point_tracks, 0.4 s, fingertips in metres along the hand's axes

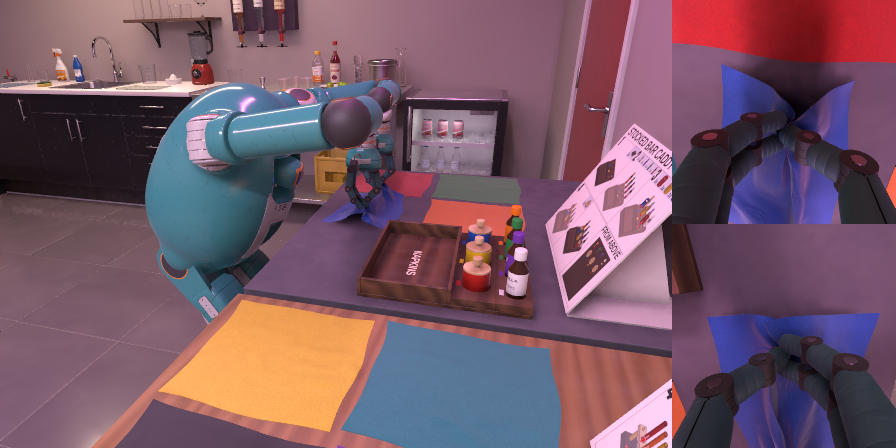R 70 -58 1243, 1 92 39, -95 -12 30, 0, tips 0 -4 145, 12 4 147, -12 1 145. L 123 -123 1402, 2 92 39, 95 11 -30, 0, tips 0 4 142, 12 -6 145, -12 -7 146. Base. Camera 485, -2 -92 -38
0: (362.6, 155.7, 1.197)
1: (365.8, 201.2, 1.240)
2: (358.3, 200.4, 1.246)
3 thumb: (0.000, -0.004, 0.145)
4 index: (0.012, 0.004, 0.147)
5 middle: (-0.012, 0.001, 0.145)
10: (377.6, 140.4, 1.355)
11: (380.2, 181.3, 1.399)
12: (373.6, 180.7, 1.405)
13 thumb: (0.000, 0.004, 0.142)
14 index: (0.012, -0.006, 0.145)
15 middle: (-0.012, -0.007, 0.146)
base: (0.000, 0.000, 0.000)

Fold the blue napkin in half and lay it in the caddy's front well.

0: (362.6, 142.7, 1.184)
1: (365.7, 189.1, 1.228)
2: (358.2, 188.4, 1.234)
3 thumb: (0.000, 0.025, 0.125)
4 index: (0.012, -0.020, 0.133)
5 middle: (-0.012, -0.019, 0.133)
10: (377.9, 128.5, 1.343)
11: (380.5, 170.1, 1.386)
12: (373.8, 169.6, 1.392)
13 thumb: (0.000, -0.010, 0.134)
14 index: (0.012, 0.005, 0.140)
15 middle: (-0.012, 0.007, 0.139)
